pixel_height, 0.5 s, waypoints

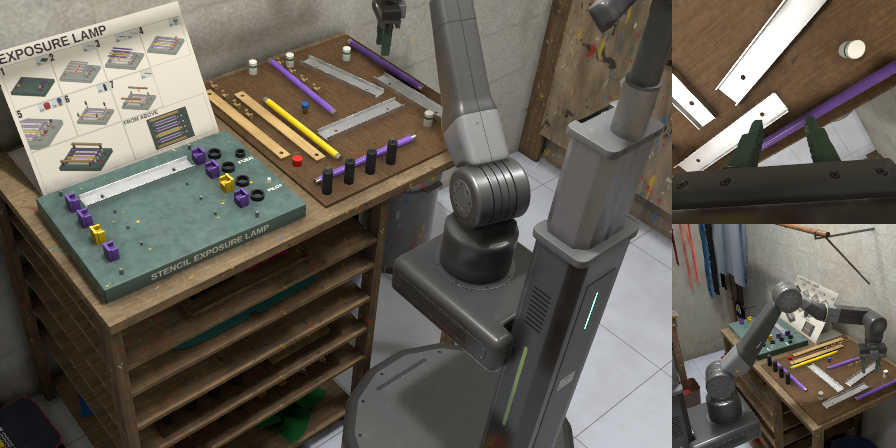R 168 1035 1876, 0 100 0, -17 0 99, 45. Base. Camera 1135, 3 65 76, 100 -5 0

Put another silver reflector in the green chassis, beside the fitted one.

R373064086500479500504 B500500500
